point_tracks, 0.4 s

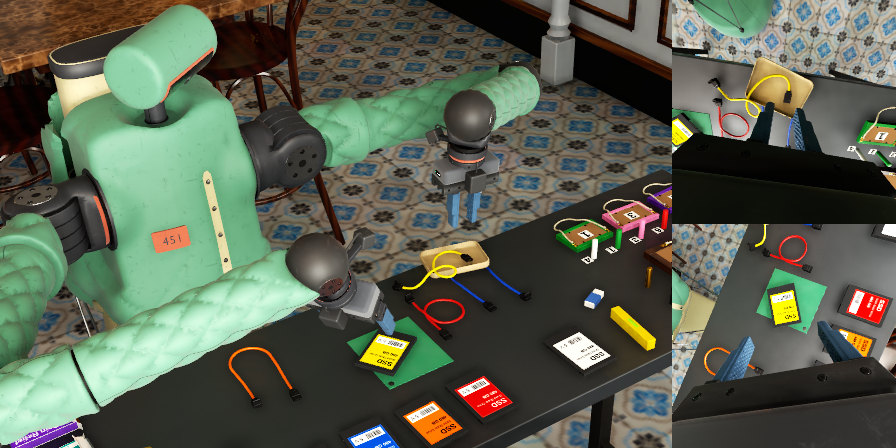R 36 146 1561, 30 43 85, 90 18 -41, 90. L 230 -13 1842, 1 83 56, 91 -24 33, 28. Camera 1118, -7 -83 -55
0: (335.1, 288.4, 1.459)
1: (326.4, 310.2, 1.583)
2: (390.9, 326.0, 1.538)
10: (465.5, 158.9, 1.775)
11: (472.9, 212.8, 1.850)
12: (449.9, 219.0, 1.834)

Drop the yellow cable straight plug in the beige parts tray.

0: (335.2, 288.1, 1.458)
1: (326.5, 309.9, 1.583)
2: (391.0, 325.8, 1.538)
10: (465.3, 137.9, 1.752)
11: (472.6, 193.4, 1.827)
12: (449.4, 199.4, 1.812)
